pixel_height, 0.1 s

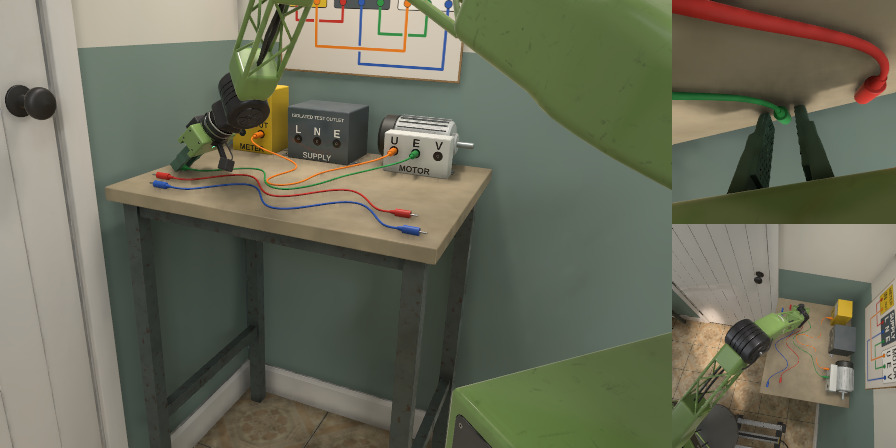R -338 328 1199, -66 67 33, -44 0 -90, 24. Base. Camera 336, 1 35 94, 100 -3 0

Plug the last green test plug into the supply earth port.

R178165007500500500476 B500500500
